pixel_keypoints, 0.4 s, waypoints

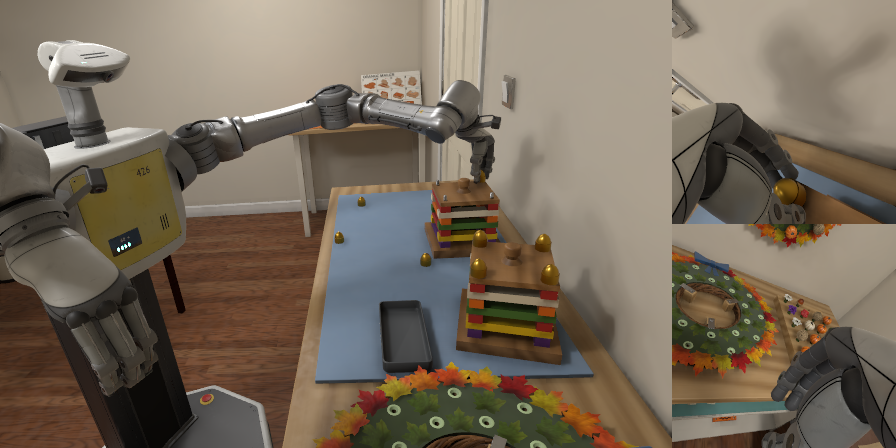R -222 141 452, 8 91 41, 79 20 -59, 30, tips 15 28 134, 25 73 135, 7 74 135, -11 74 132. L 377 -127 1126, 9 91 40, -62 37 -69, 23, tips 15 -31 135, 25 -69 136, 7 -70 136, -12 -70 132. Base. Camera 558, -8 -91 -42

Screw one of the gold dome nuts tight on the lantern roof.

R251550500276684503302714497t500500500i500500500 L645358498641427505643423495t502485496i499508497m500506498r500507500 B500500500
